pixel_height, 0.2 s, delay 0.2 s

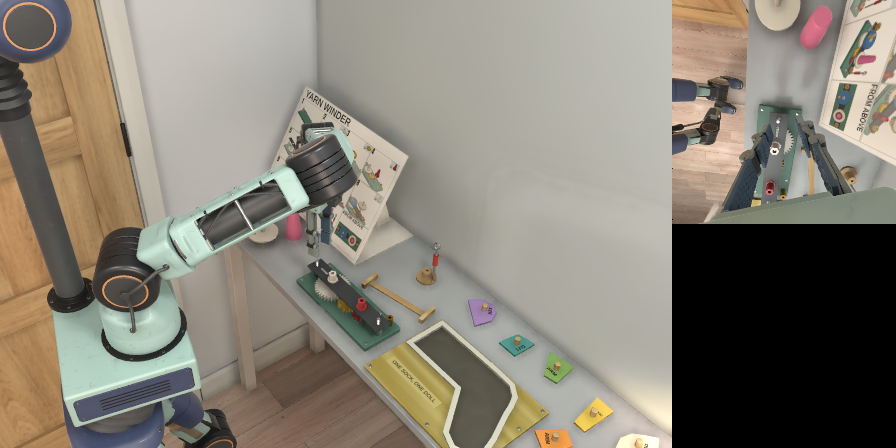R -36 1066 1238, 0 100 -1, 52 1 85, 42. Base. Camera 1176, 0 63 77, 100 0 0

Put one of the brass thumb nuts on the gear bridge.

R299217118501464500500
